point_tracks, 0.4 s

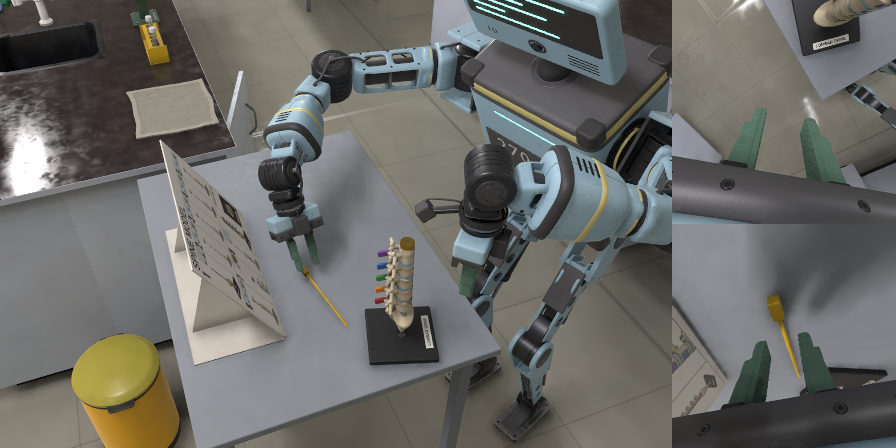R -64 85 1405, 26 92 29, 86 -36 37, 28. L 215 88 1016, 2 73 68, 43 -62 66, 35. Base. Camera 1057, -2 -74 -67
0: (290.8, 211.2, 1.370)
1: (296.4, 265.7, 1.396)
2: (315.5, 257.3, 1.414)
10: (479.9, 223.2, 0.935)
11: (474.5, 267.0, 1.034)
12: (464.4, 290.1, 0.998)
base: (0.000, 0.000, 0.000)

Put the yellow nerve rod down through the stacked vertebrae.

0: (280.1, 199.0, 1.399)
1: (289.4, 253.6, 1.408)
2: (308.3, 245.3, 1.426)
10: (480.0, 223.3, 0.934)
11: (474.6, 267.1, 1.034)
12: (464.5, 290.2, 0.998)
